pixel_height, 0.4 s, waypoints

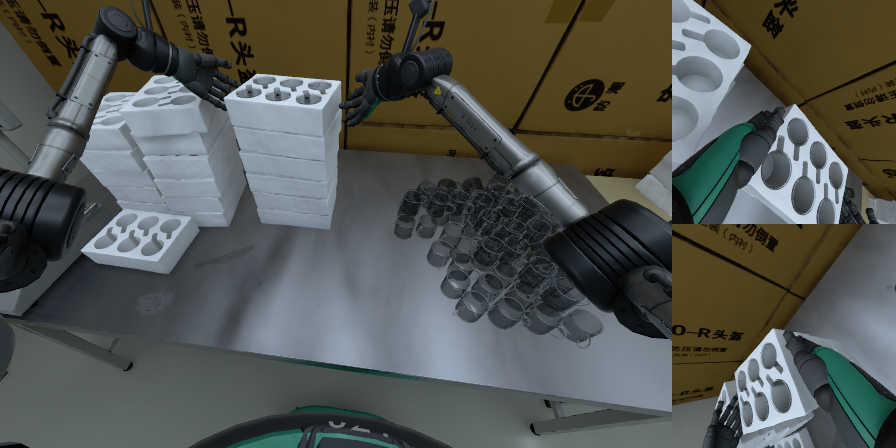R -17 197 573, -94 8 34, 31 65 70, 21, tips 55 104 74, 26 143 98, 5 138 116, -18 145 98, -40 123 85. L -206 204 625, 95 29 11, 27 -57 -77, 23, tips 56 -104 74, 27 -142 98, 4 -140 115, -17 -142 101, -39 -122 85. Camera 626, 0 74 68, 100 0 0

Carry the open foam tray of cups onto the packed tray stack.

R326060477502500499506t501500500i500501498m500515486r500500500l500500500 L234056471503500499505t500500500i500497498m501490491r499497497l500500500
